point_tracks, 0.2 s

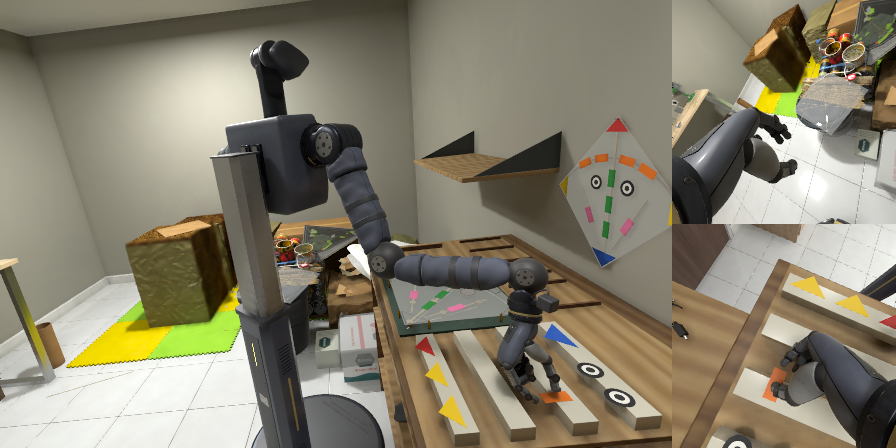R 402 324 650, 55 83 -12, -81 56 15, 16, tips 15 25 124, 15 69 126, 7 44 74, -10 40 66, -21 39 60. L -213 -109 1647, 11 96 27, 72 11 -69, 33, tips 15 -23 125, 24 -71 126, 6 -71 125, -10 -40 66, -21 -39 59. Base. Camera 1427, -11 -96 -27
0: (504.5, 336.3, 0.664)
1: (550.6, 385.5, 0.647)
2: (533.8, 394.5, 0.652)
3: (0.015, 0.025, 0.124)
4: (0.015, 0.069, 0.126)
5: (0.007, 0.044, 0.074)
6: (-0.010, 0.040, 0.066)
7: (-0.021, 0.039, 0.060)
10: (288.0, 176.7, 1.614)
11: (295.1, 201.3, 1.629)
12: (288.3, 200.5, 1.665)
13: (0.015, -0.023, 0.125)
14: (0.024, -0.071, 0.126)
15: (0.006, -0.071, 0.125)
16: (-0.010, -0.040, 0.066)
17: (-0.021, -0.039, 0.059)
base: (0.000, 0.000, 0.000)

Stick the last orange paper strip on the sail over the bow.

0: (507.9, 337.7, 0.666)
1: (554.1, 386.7, 0.649)
2: (537.2, 395.8, 0.655)
3: (0.015, 0.025, 0.125)
10: (288.0, 176.7, 1.614)
11: (295.1, 201.3, 1.629)
12: (288.3, 200.6, 1.665)
14: (0.024, -0.070, 0.126)
15: (0.006, -0.070, 0.125)
